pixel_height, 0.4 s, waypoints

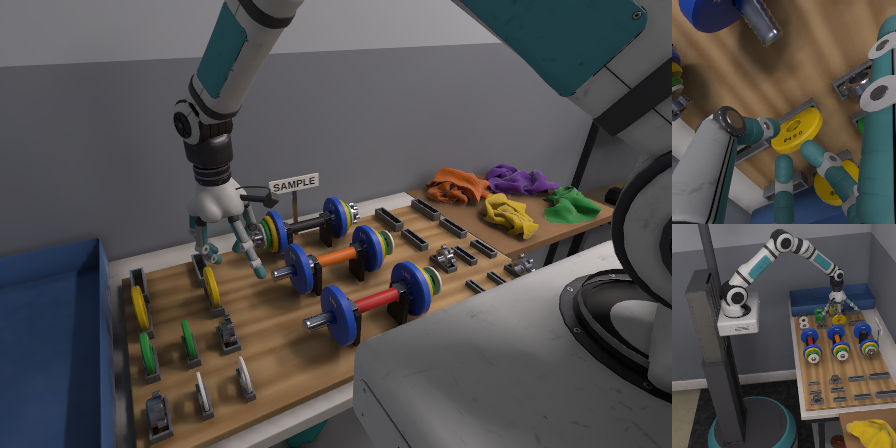R -205 413 614, -1 100 5, -88 2 -47, 29, tips 0 -19 145, 106 -34 135, 14 20 147, -14 19 147, -113 -36 129. Base. Camera 561, 1 50 87, 100 -1 0

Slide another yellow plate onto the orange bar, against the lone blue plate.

R204262123495500499503t500496502i504498496m501500499r500500500l500500500 B500500499
